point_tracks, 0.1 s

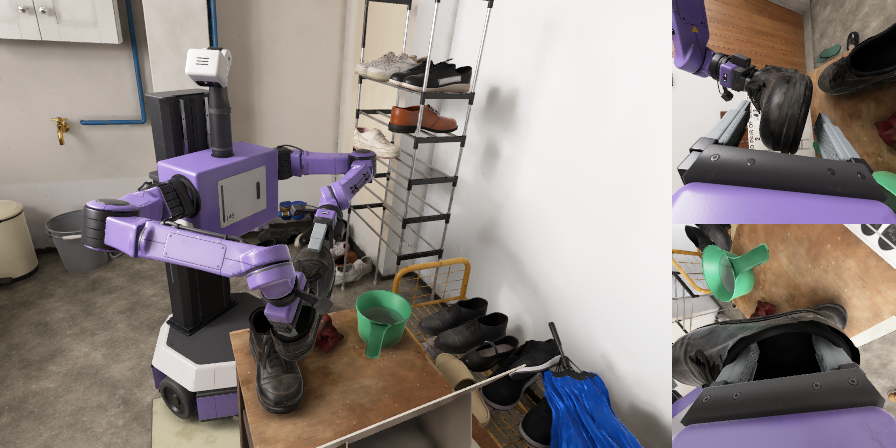R -73 199 840, 19 61 77, -26 79 -55, 75. L -47 84 969, -22 74 -64, 2 66 76, 90. Base. Camera 1277, 6 -90 -43
0: (282.9, 291.6, 0.748)
1: (306.5, 298.7, 0.867)
2: (292.0, 341.0, 0.814)
10: (326.6, 221.1, 1.045)
11: (316.3, 271.4, 1.010)
12: (313.7, 244.1, 0.927)
base: (0.000, 0.000, 0.000)

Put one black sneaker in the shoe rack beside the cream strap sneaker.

0: (282.6, 291.4, 0.747)
1: (307.7, 294.0, 0.871)
2: (290.4, 345.0, 0.809)
10: (325.1, 226.6, 1.033)
11: (314.8, 277.7, 0.998)
12: (312.0, 250.6, 0.915)
